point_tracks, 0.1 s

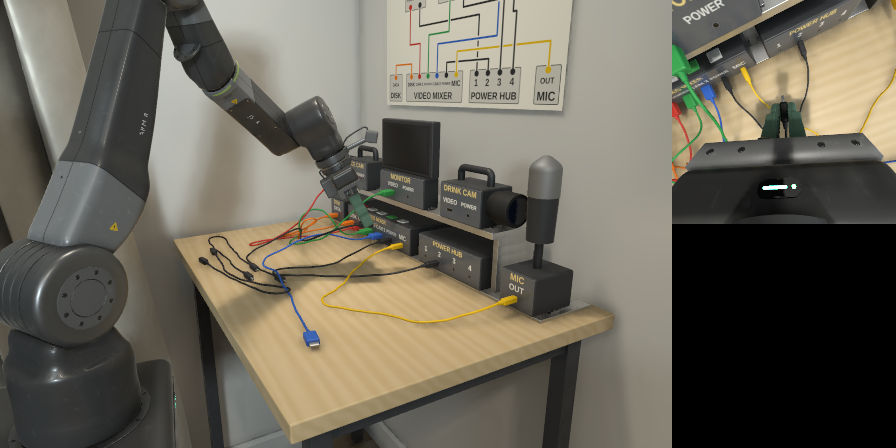R 60 -10 993, 47 83 29, 12 27 -96, 11. Base. Camera 375, -3 -96 -27
0: (337.0, 167.0, 0.958)
1: (363.4, 216.3, 1.007)
2: (366.1, 220.3, 0.978)
base: (0.000, 0.000, 0.000)

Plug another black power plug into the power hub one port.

0: (358.7, 182.0, 0.950)
1: (382.5, 230.3, 1.004)
2: (386.4, 233.0, 0.986)
